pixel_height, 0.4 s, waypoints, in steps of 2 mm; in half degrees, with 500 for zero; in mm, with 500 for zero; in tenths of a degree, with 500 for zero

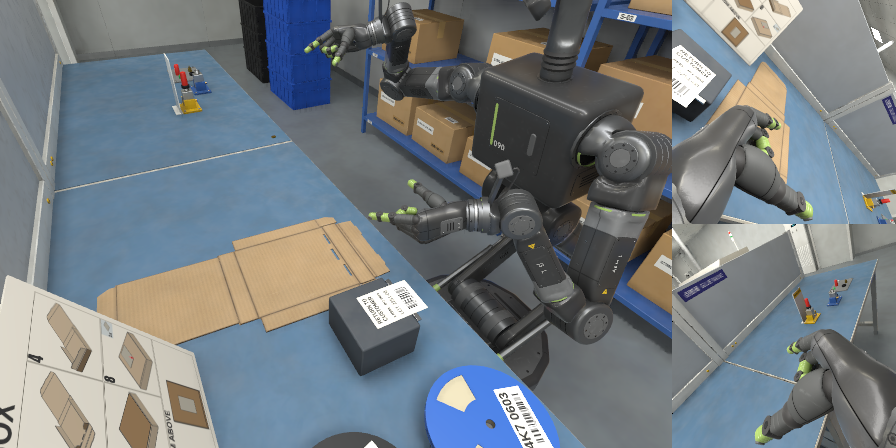R -32 284 1068, -68 48 -55, -65 -5 76, 72, tips 15 -12 123, 15 106 124, 6 44 75, -10 40 66, -21 39 60. L 122 427 610, -68 8 73, 70 -20 68, 72, tips 15 12 123, 15 -106 124, 6 -44 75, -10 -40 66, -21 -39 60. Base. Camera 1386, 1 62 78, 100 -2 0

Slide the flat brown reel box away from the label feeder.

R310082522521477506483t500506501i500495502m500499500r500500499l500500500 L361202476475508498483t500494501i500505502m500501500r500500499l500500500 B500500500
